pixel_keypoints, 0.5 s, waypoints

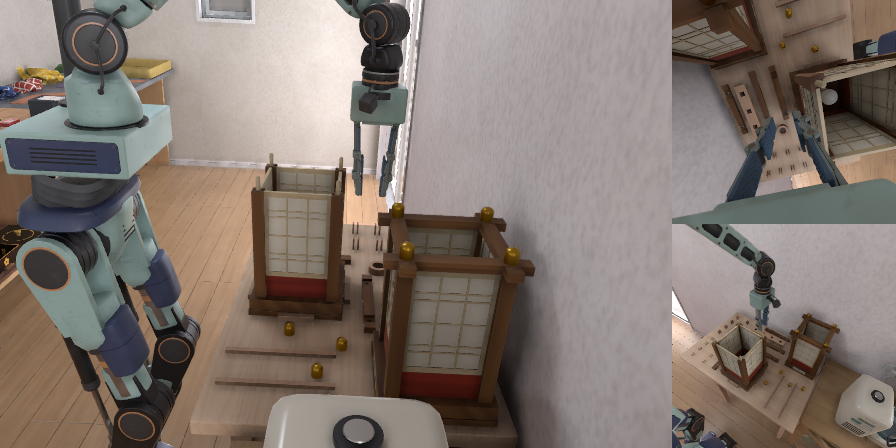R 66 -76 995, -5 90 42, -100 -6 0, 32. Base. Camera 601, 4 -91 -41

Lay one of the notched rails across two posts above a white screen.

R537502582546582576520581576 B500500500
